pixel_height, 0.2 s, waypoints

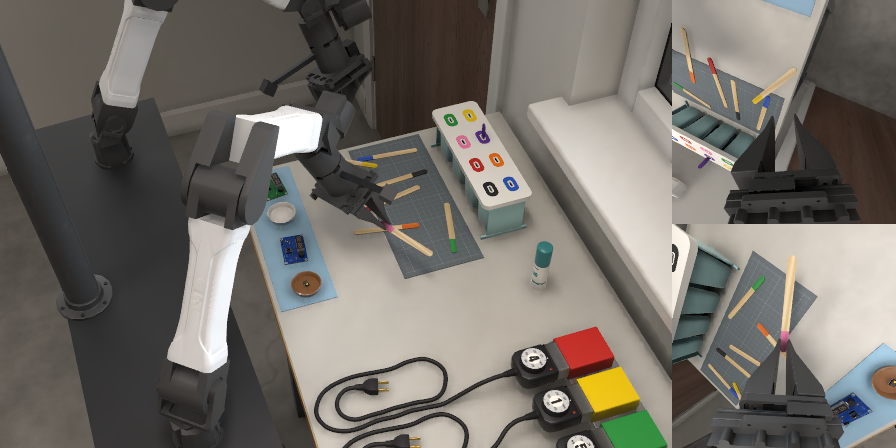R 21 1107 981, 42 90 7, -64 35 -68, 9. L -57 1105 1235, 34 92 -20, -56 36 74, 27. Camera 1171, -4 75 66, 100 5 0

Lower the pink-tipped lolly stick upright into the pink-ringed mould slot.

R388206082519518490497 L348121063516517491500
